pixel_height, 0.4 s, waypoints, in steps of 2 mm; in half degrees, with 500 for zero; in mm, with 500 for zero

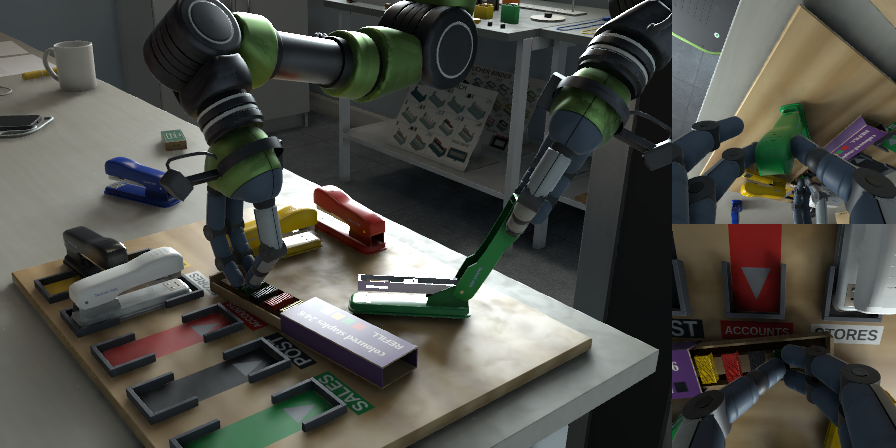R -92 367 717, 0 100 0, -70 0 72, 0, tips 0 -8 145, 12 7 146, -12 6 146. L 174 292 679, -38 91 13, -42 -5 -90, 27, tips 0 12 144, 12 -41 147, -12 -22 149. Camera 1160, 0 40 92, 100 1 0

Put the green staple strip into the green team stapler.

R251261402500504500500t500509496i500495498m500495498 L521217434500500500485t500484492i500500500m500522493
